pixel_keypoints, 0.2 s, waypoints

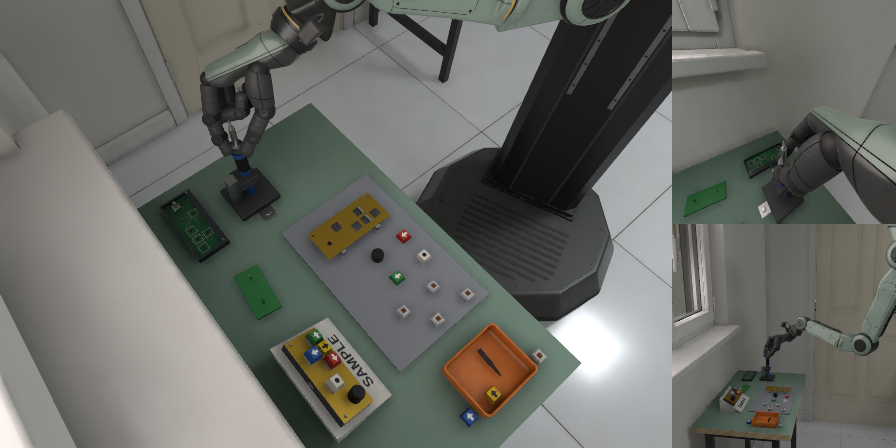R -142 -114 696, -10 88 47, -98 -16 9, 0, tips 19 42 147, 23 69 149, 8 54 76, -14 52 67. Camera 1492, -2 -48 -88

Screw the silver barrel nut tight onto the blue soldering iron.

R405247504407377504395373505t508535484i505466482m500500500r500500500
